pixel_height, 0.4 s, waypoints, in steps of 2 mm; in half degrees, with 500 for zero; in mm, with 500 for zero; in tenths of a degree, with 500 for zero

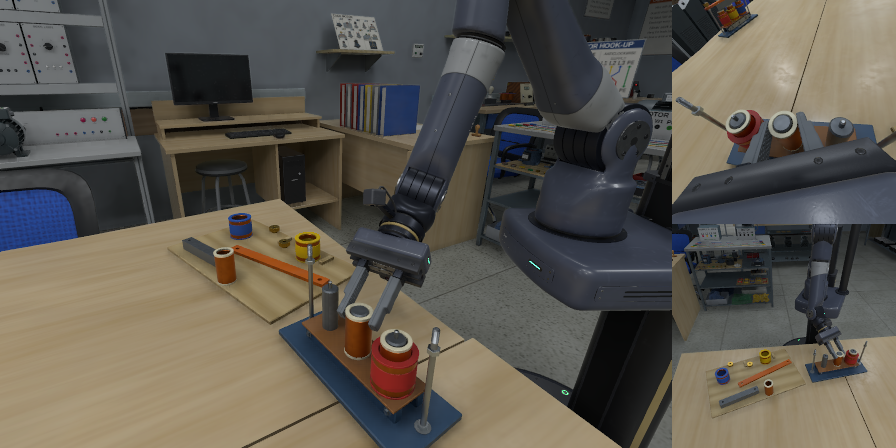R 34 300 398, -46 54 -70, -84 -1 55, 37. Base. Camera 1160, 0 39 92, 100 -1 0

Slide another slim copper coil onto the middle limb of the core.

R360314429500500499515
